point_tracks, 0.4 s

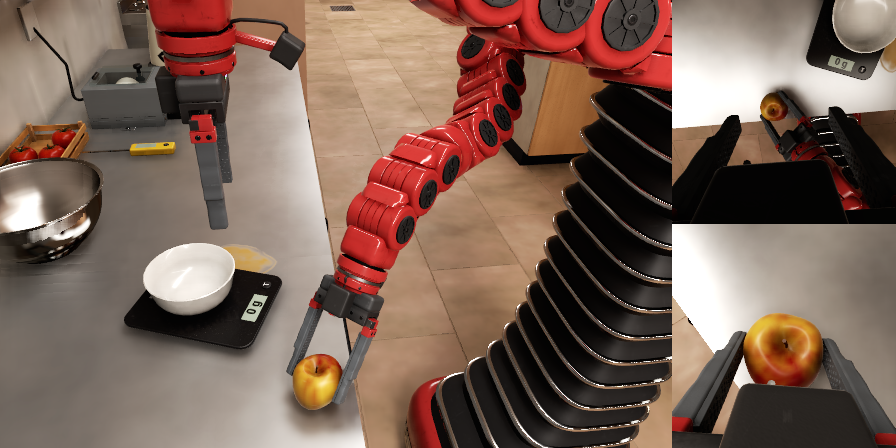R -26 211 693, -37 93 5, -81 -35 48, 67. L -123 -33 548, 0 81 58, -12 -58 81, 80. Camera 614, 0 -82 -58
0: (348.9, 297.1, 0.687)
1: (342.1, 394.8, 0.672)
2: (291.4, 363.2, 0.714)
10: (203.6, 83.2, 0.478)
11: (222.8, 169.2, 0.588)
12: (216.7, 218.5, 0.507)

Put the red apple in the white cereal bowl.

0: (349.0, 289.3, 0.678)
1: (339.1, 386.2, 0.666)
2: (293.6, 358.2, 0.703)
10: (203.8, 83.2, 0.478)
11: (222.9, 169.3, 0.588)
12: (216.8, 218.6, 0.507)
